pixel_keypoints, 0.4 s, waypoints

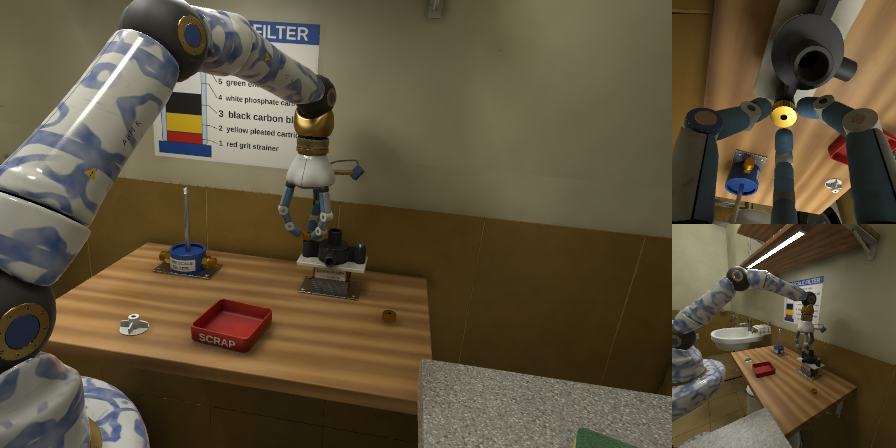R -54 11 881, -7 95 31, -30 27 -91, 27, tips 0 -21 147, 19 11 147, -18 11 146. Base. Camera 414, 7 -95 -32

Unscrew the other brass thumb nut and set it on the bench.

R475416500476503497468511503t500505500i496498500m503499500 B500500500
